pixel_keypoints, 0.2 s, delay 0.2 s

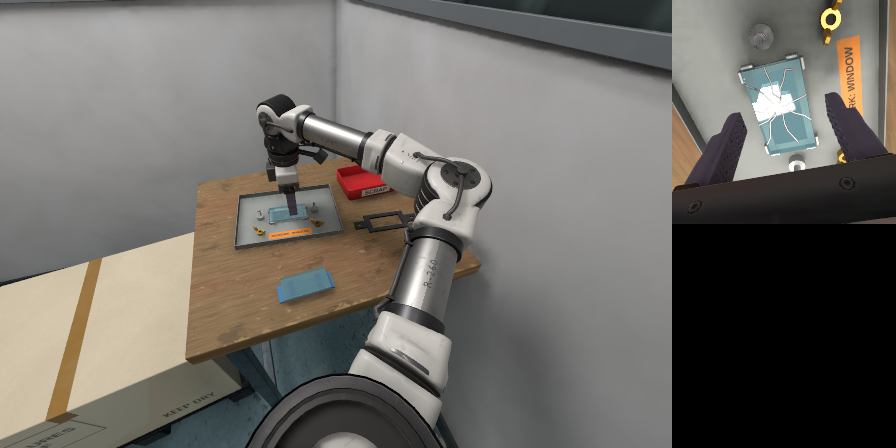R -116 -61 672, 1 71 71, 20 69 -69, 68. Base. Head 4 45. Camera 486, 0 -71 -71

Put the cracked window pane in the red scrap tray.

R442404501448449501451481502 B500500500
